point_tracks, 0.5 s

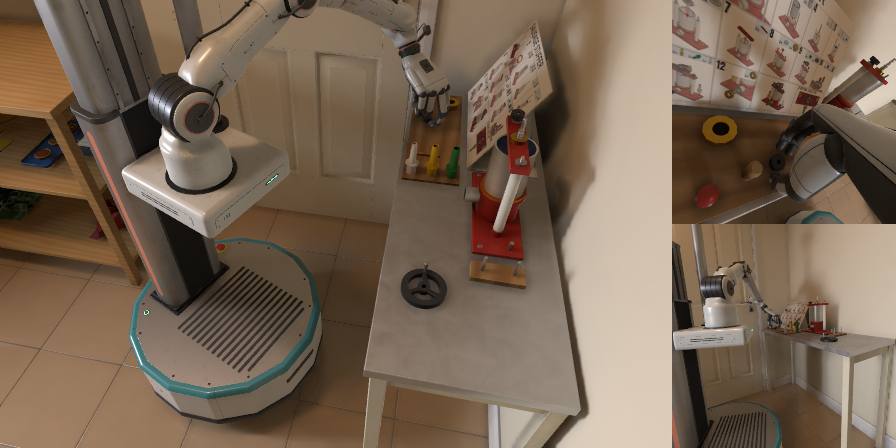R 283 -338 1477, 1 70 72, 64 55 -54, 42, tips 21 35 176, 34 98 178, 9 98 178, -14 57 94, -30 55 85. Base. Camera 1594, -1 -70 -71
0: (431.4, 79.0, 1.392)
1: (418.7, 110.2, 1.494)
2: (433.5, 118.6, 1.461)
3: (0.021, 0.035, 0.176)
4: (0.034, 0.098, 0.178)
5: (0.009, 0.098, 0.178)
6: (-0.014, 0.057, 0.094)
7: (-0.030, 0.055, 0.085)
base: (0.000, 0.000, 0.000)

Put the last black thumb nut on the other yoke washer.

0: (431.4, 79.1, 1.392)
1: (419.9, 110.8, 1.492)
2: (432.5, 118.0, 1.464)
3: (0.021, 0.039, 0.176)
4: (0.034, 0.092, 0.178)
5: (0.009, 0.093, 0.178)
6: (-0.014, 0.057, 0.093)
7: (-0.030, 0.056, 0.085)
